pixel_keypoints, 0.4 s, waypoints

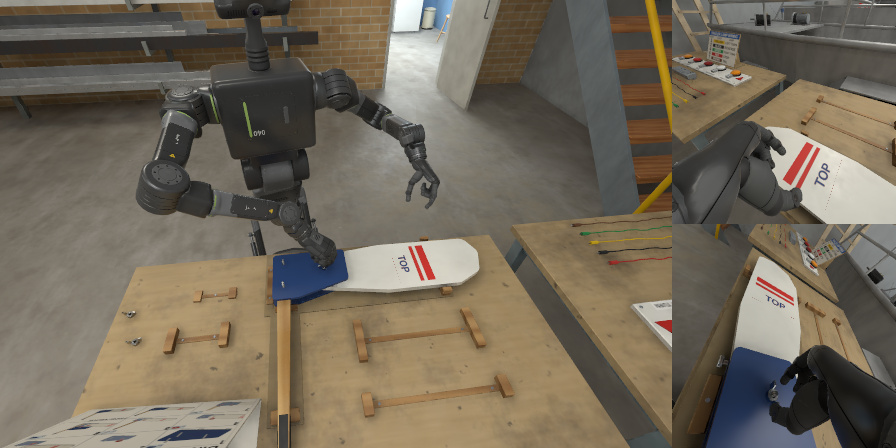R -42 119 984, -1 71 70, 97 18 -17, 17, tips 15 25 124, 15 69 125, 6 44 74, -10 40 66, -21 39 59. L 272 -75 1003, -32 92 21, -85 -38 37, 32, tips 15 -14 124, 15 -79 125, 6 -44 75, -10 -41 66, -21 -39 60. Base. Camera 863, 0 -71 -70

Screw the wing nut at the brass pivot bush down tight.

R485516496480555490494551506t500500500i500501500m500500499r500500500l500500500 L595413501575462499587468502t501500500i500500500m500500500r500500500l501500500 B500500500
